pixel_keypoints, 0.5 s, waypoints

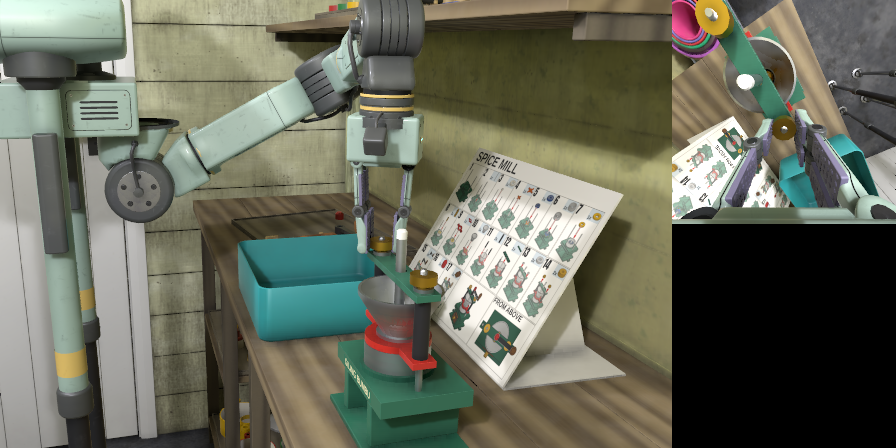R 57 14 835, -2 97 26, -97 -8 22, 27. Base. Camera 448, 1 -97 -25

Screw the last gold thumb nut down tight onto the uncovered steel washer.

R549372499552523485540511514 B500500500
